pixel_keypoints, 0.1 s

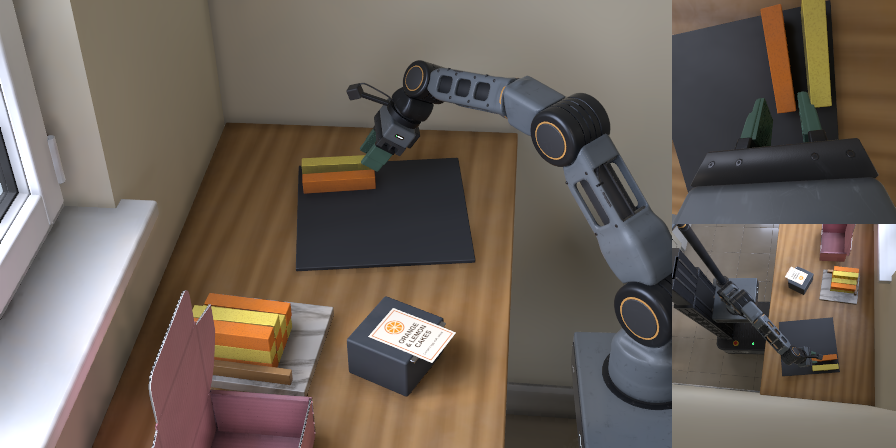R 69 -131 2136, -53 68 51, -3 -62 79, 34. Camera 1292, -6 -79 -61

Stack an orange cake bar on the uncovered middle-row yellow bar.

R568334502
